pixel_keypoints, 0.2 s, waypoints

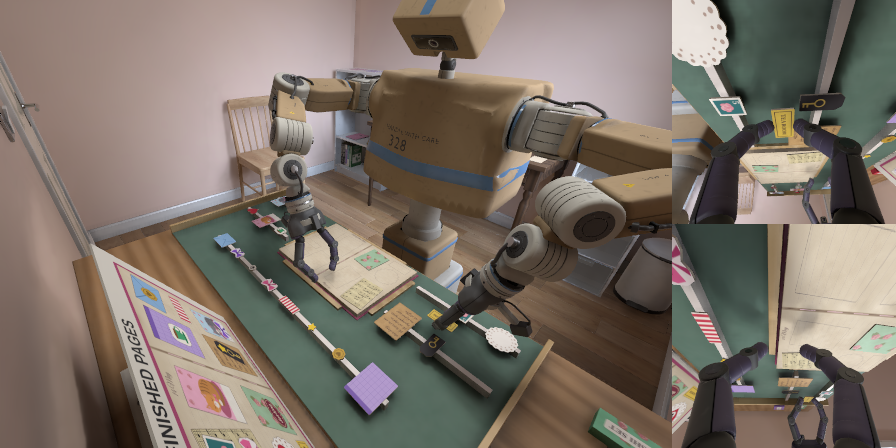R -30 105 707, 30 93 23, 71 -38 59, 37, tips 0 -27 146, 0 26 147. L 210 183 600, -30 61 73, -75 32 -57, 21, tips 0 19 146, 0 -19 147. Base. Camera 524, 2 -85 -52

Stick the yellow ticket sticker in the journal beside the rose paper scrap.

R447497491458577498474561494t500502499i500494499 L627565585589612583596603566t500499499i500502499 B501500500
